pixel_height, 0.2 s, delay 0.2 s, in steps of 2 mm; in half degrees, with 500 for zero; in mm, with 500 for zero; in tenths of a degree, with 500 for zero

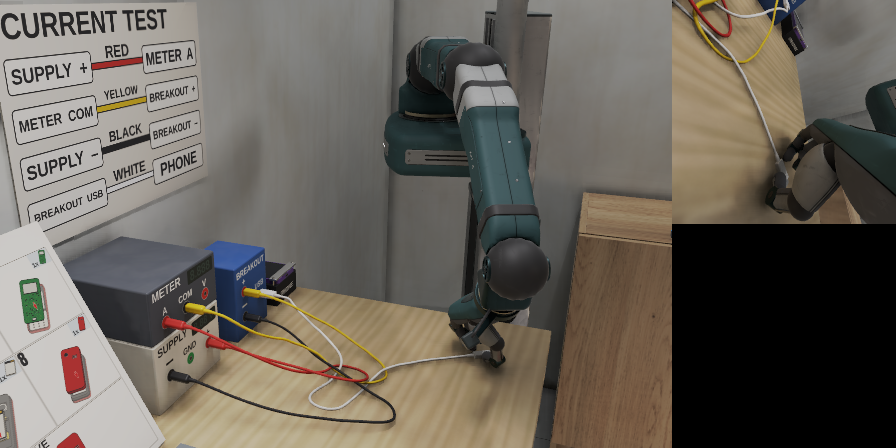R 221 511 849, 32 93 16, -45 0 89, 10, tips 17 29 106, 18 65 107, 6 43 74. Base. Camera 1330, 0 33 94, 100 0 0

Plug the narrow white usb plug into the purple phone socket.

R481357408500500500494t500505500i500496501m500500500 B500500500
